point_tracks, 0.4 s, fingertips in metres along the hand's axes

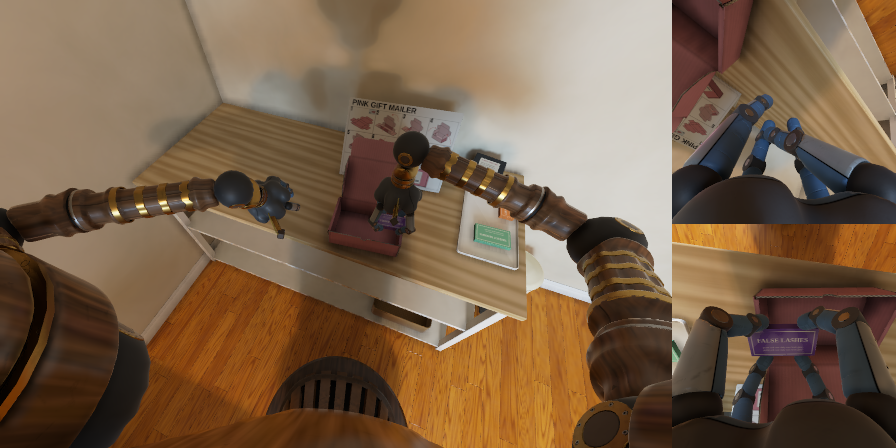R 175 -10 836, 0 57 82, -50 -71 50, 65, tips 0 -43 178, 41 -2 177, -3 42 177, -42 4 177. L -164 -63 849, 21 4 98, -30 95 2, 0, tips 0 -28 160, 32 -5 189, -1 -36 190, -25 -4 188. Base. Head 8 55. Camera 1608, 0 -57 -82
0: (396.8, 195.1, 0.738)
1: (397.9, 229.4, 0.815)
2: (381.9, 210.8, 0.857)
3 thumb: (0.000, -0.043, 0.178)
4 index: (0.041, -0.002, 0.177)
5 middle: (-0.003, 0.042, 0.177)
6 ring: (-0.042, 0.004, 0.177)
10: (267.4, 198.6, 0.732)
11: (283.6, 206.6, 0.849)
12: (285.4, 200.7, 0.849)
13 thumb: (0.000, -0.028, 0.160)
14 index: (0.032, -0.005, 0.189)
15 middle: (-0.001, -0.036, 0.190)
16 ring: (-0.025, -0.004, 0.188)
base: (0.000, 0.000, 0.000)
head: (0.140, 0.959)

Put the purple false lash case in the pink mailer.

0: (372.4, 190.2, 0.775)
1: (374.1, 221.8, 0.857)
2: (362.3, 207.3, 0.891)
3 thumb: (0.000, -0.032, 0.174)
4 index: (0.029, 0.010, 0.172)
5 middle: (0.009, 0.029, 0.172)
6 ring: (-0.028, -0.010, 0.172)
10: (267.2, 198.7, 0.732)
11: (283.4, 206.6, 0.849)
12: (285.2, 200.7, 0.849)
13 thumb: (0.000, -0.029, 0.159)
15 middle: (-0.001, -0.034, 0.189)
16 ring: (-0.033, -0.004, 0.190)
head: (0.143, 0.959)
